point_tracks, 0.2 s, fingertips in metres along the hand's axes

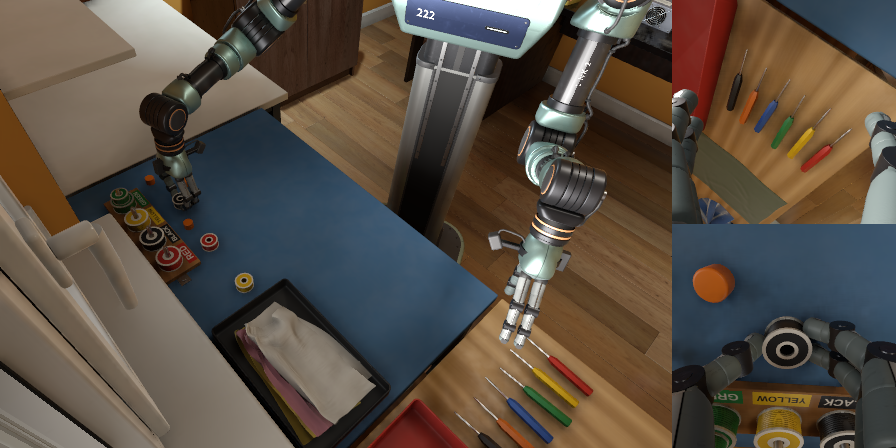R -374 -63 1085, -11 68 72, 77 51 -37, 29, tips 0 -22 145, 12 23 146, -12 25 146. L 301 147 771, -20 87 46, 31 -39 87, 126, tips 0 75 145, 12 -74 147, -12 -74 147. Base. Camera 837, 5 -63 -77
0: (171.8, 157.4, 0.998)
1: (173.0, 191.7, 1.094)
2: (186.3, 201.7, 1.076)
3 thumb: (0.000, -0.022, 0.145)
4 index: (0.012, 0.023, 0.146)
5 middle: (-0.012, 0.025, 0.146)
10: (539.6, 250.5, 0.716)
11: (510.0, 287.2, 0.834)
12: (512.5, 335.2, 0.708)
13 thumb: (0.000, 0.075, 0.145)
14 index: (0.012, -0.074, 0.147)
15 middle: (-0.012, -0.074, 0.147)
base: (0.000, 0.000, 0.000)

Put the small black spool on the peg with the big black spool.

0: (170.8, 154.3, 0.990)
1: (174.0, 190.6, 1.084)
2: (183.3, 197.6, 1.071)
3 thumb: (0.000, -0.009, 0.141)
4 index: (0.012, 0.014, 0.144)
5 middle: (-0.012, 0.014, 0.143)
10: (539.7, 250.5, 0.716)
11: (510.0, 287.2, 0.835)
12: (512.5, 335.2, 0.708)
14 index: (0.012, -0.073, 0.146)
